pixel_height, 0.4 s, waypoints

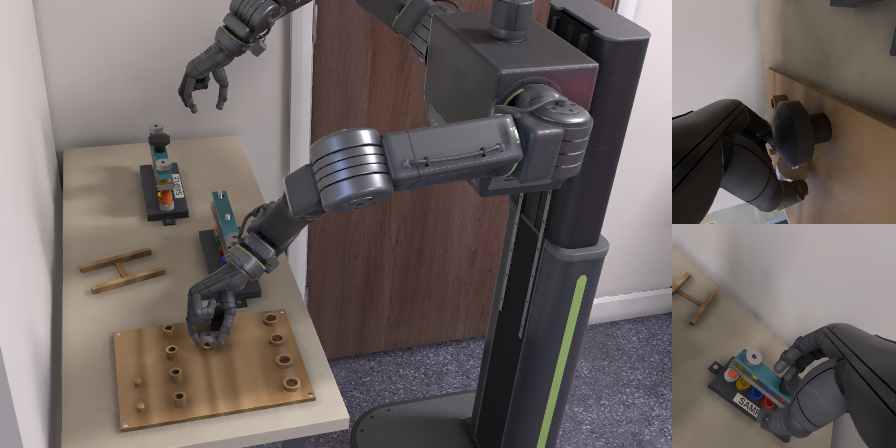R -218 642 1429, 0 100 0, -96 0 -27, 35, tips 13 15 104, 20 63 105, 5 63 105, -8 34 55, -18 33 50. L -164 837 987, 0 71 -71, 100 0 0, 14, tips 12 -19 104, 14 -56 105, 5 -37 59, -8 -33 53, -17 -33 48. Base. Camera 856, 2 53 85, 100 -4 0

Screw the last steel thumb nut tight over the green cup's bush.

R205104213500500500499t500500500i500500500m500500500r500500500l500500499 L206332028514500500486t502485496i501515496m500500496r500500497l500500498 B500500500
